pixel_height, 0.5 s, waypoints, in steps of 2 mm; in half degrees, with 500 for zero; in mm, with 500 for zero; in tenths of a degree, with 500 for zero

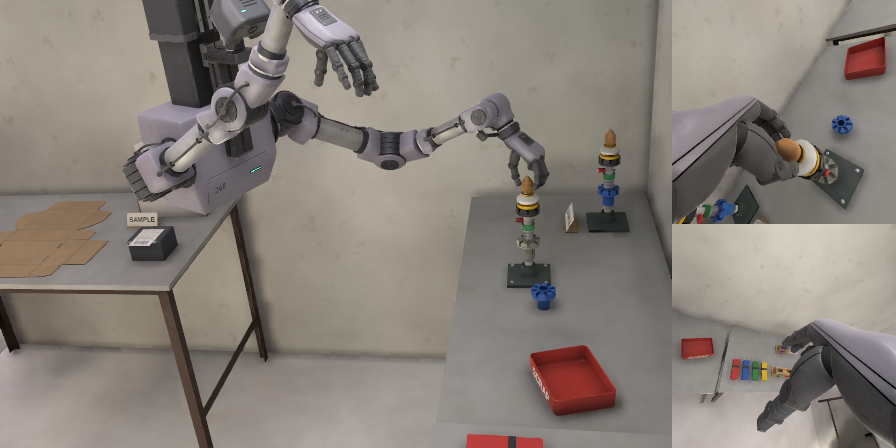R -34 371 1305, 0 100 0, 77 0 -64, 96, tips 15 -12 123, 26 105 124, 5 106 125, -16 106 122, -40 102 103. L 409 875 1890, 0 100 2, -75 -1 66, 35, tips 15 -22 124, 23 -71 125, 5 -72 126, -11 -40 66, -27 -38 59. Base. Camera 1912, -6 44 90, 99 13 0

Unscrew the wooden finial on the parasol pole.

R343082771 L527182519499591501489t500493500i500505500m500506500r500500500l500500499 B500500500
